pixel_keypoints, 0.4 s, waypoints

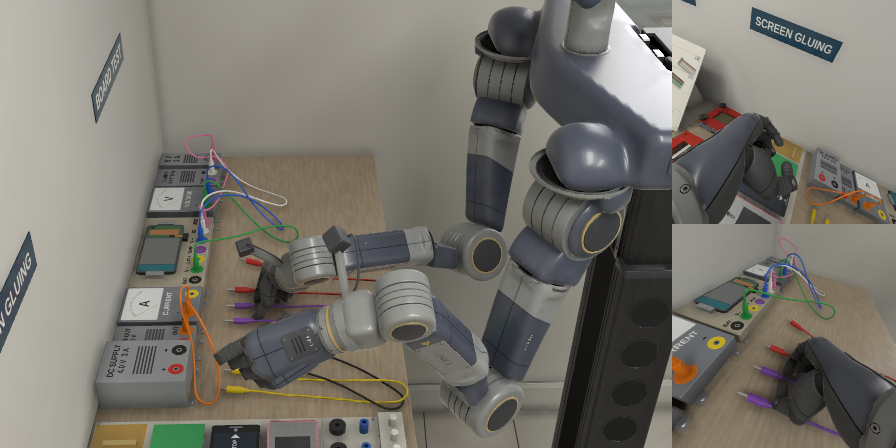R -144 151 1586, -43 77 47, -3 -53 85, 6, tips 17 31 106, 18 62 108, 6 43 74, -10 40 66, -21 39 60. L -121 153 1142, -52 15 84, 76 -35 54, 14, tips 17 -27 106, 17 -68 108, 6 -44 74, -10 -40 66, -21 -39 60. Base. Camera 999, 1 -84 -55

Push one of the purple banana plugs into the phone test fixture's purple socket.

R435553501408633503409622500t500500501i500500500m500500500r500500499l500500500 L451669500419666501394685499t499500500i500500500m500500500r500500500l500500500 B500500500
